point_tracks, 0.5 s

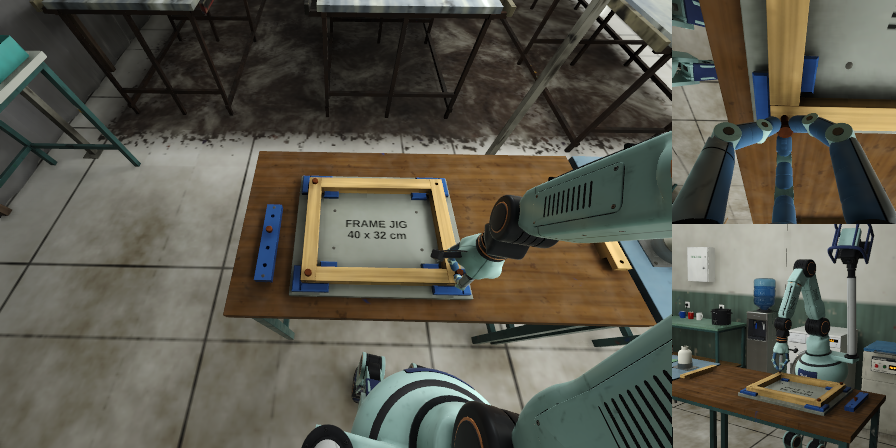R 295 115 617, 3 47 88, 49 -77 40, 11, tips 0 -12 145, 12 8 145, -12 7 145. Base. Camera 669, 0 -48 -87
0: (483.0, 252.5, 0.511)
1: (457.1, 277.1, 0.611)
2: (461.1, 265.9, 0.623)
3: (0.000, -0.012, 0.145)
4: (0.012, 0.008, 0.145)
5: (-0.012, 0.007, 0.145)
base: (0.000, 0.000, 0.000)

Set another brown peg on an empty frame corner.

0: (477.8, 256.6, 0.530)
1: (453.6, 279.6, 0.630)
2: (457.4, 269.0, 0.642)
3: (0.000, 0.007, 0.133)
4: (-0.014, -0.007, 0.126)
5: (0.015, -0.008, 0.126)
